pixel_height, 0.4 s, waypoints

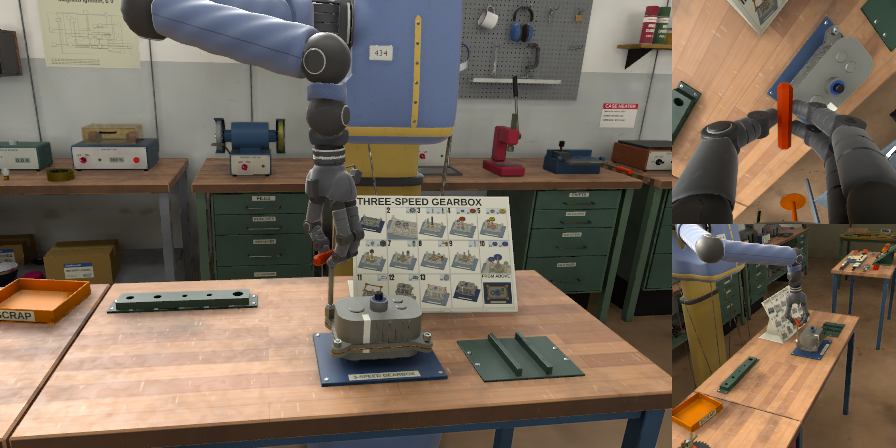R 0 355 912, 5 100 -2, 69 -5 -72, 12, tips 0 -17 176, 15 17 178, -15 18 177. Base. Camera 552, 1 31 95, 100 -2 0

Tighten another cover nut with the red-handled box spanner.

R331252197500580500488t500525488i500483493m500477490 B500500500
